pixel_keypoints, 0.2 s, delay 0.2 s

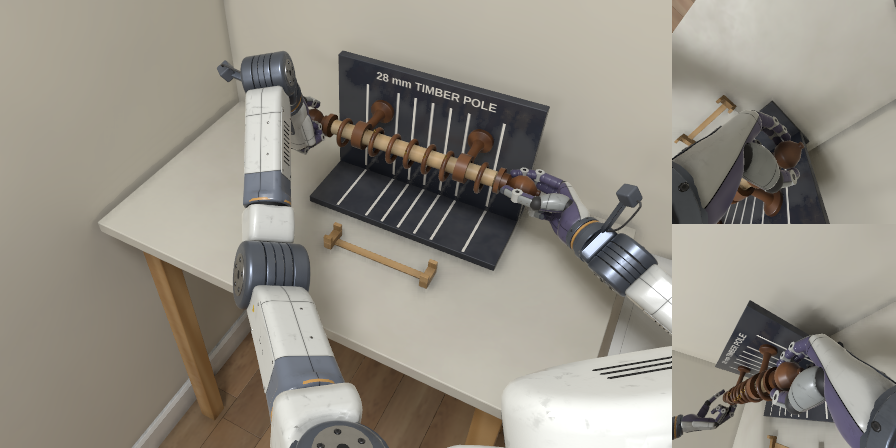R 299 -66 1022, -87 -33 35, 48 -47 74, 31, tips 14 24 124, 24 69 125, 6 70 125, -10 40 63, -21 39 58. L -47 -200 1161, 46 -29 84, 18 -90 -41, 42, tips 14 -18 124, 24 -75 126, 6 -76 125, -10 -40 64, -22 -39 58. Base. Camera 866, -2 -70 -71

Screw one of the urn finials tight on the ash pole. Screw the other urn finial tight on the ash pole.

R747474500670452501680427500t501499500i500500501m501500501r500500503l500500502 L444343493481316502472368497t501500500i500500500r500500502l501500501 B500500500
